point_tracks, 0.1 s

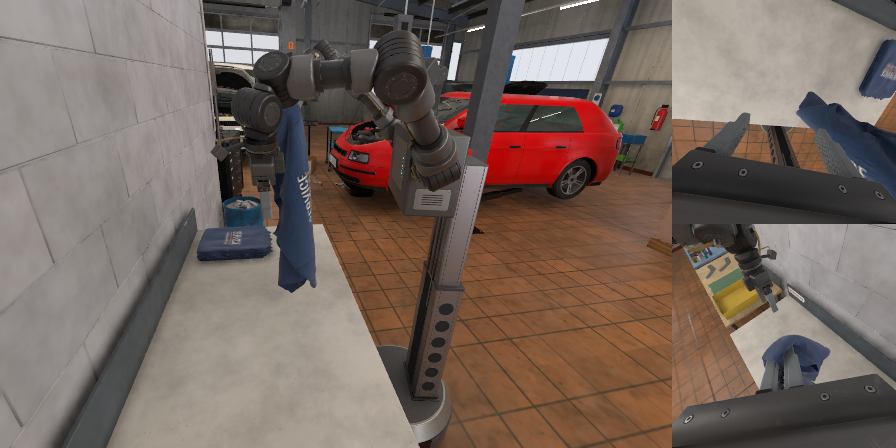R -129 -328 920, -23 88 -42, -96 -15 22, 4. L -162 -55 730, -5 79 61, -19 -61 77, 91. Base. Camera 805, 4 -91 -40
0: (302.2, 83.2, 0.970)
1: (294.8, 111.6, 0.917)
2: (287.3, 111.0, 0.922)
10: (260.8, 151.7, 0.657)
11: (265.1, 187.0, 0.773)
12: (266.1, 213.3, 0.688)
base: (0.000, 0.000, 0.000)

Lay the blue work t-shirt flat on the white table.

0: (301.7, 82.9, 0.974)
1: (294.7, 111.5, 0.922)
2: (288.3, 111.0, 0.926)
10: (260.8, 151.6, 0.657)
11: (265.2, 187.0, 0.773)
12: (266.2, 213.2, 0.688)
